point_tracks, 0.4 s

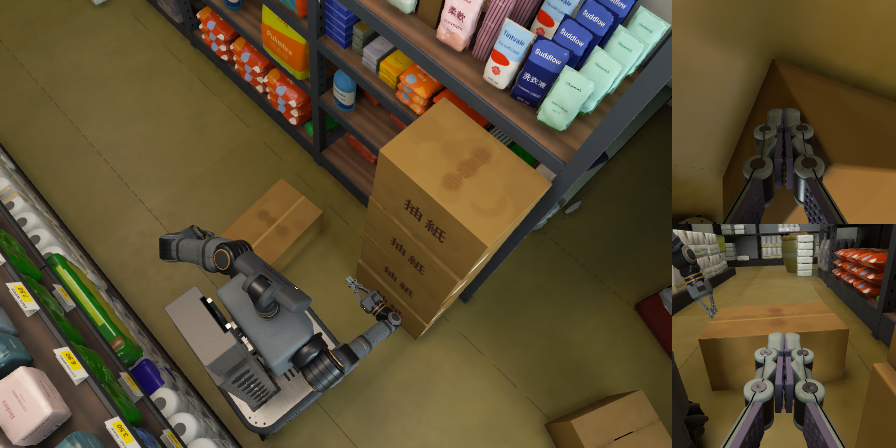R 56 225 2045, -69 -67 28, 72 -60 34, 0. L -524 93 2289, 24 21 95, 25 -96 15, 0. Camera 2277, 1 -41 -91
0: (370.4, 301.3, 2.012)
1: (347.2, 281.3, 2.042)
2: (350.8, 278.1, 2.049)
10: (204.2, 239.0, 2.176)
11: (217.7, 241.8, 2.291)
12: (216.4, 246.2, 2.288)

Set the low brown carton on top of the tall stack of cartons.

0: (370.4, 301.3, 2.012)
1: (347.2, 281.4, 2.042)
2: (350.8, 278.2, 2.049)
10: (209.4, 226.0, 2.199)
11: (220.4, 227.2, 2.317)
12: (218.8, 231.5, 2.316)
